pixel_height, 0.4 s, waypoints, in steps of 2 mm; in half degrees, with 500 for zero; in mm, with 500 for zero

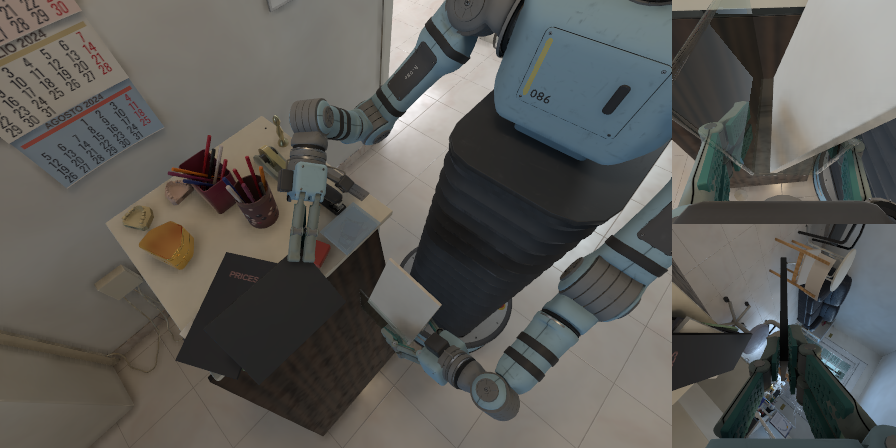R -103 496 243, -12 49 -86, 39 -77 -50, 7. L 88 753 173, -53 56 63, 76 -1 65, 70. Camera 1661, -7 86 51, 100 8 0

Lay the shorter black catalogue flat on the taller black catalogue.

R290259578512489563493 L402325454500500500491
